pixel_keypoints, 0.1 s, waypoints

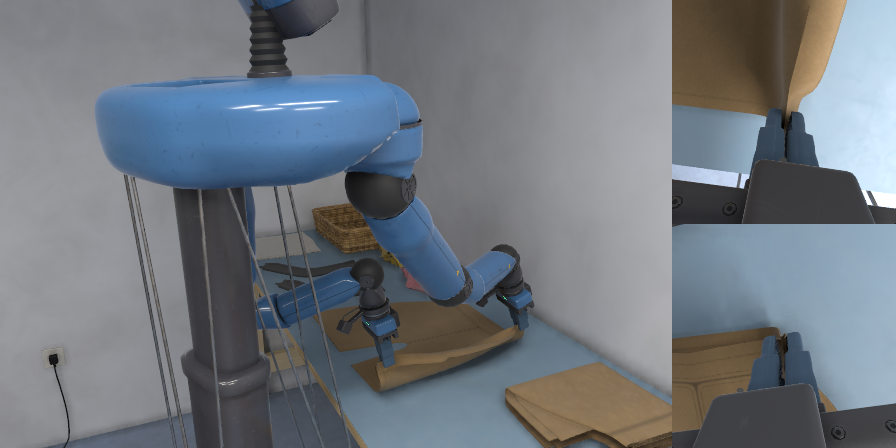R 499 267 1597, 35 80 48, 39 35 -85, 8. L 119 317 1387, 22 92 33, 35 24 -91, 6. Base. Camera 788, -5 -96 -28

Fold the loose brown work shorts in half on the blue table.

R671587501676630503681637508 L530608521544676523540670519 B501500500
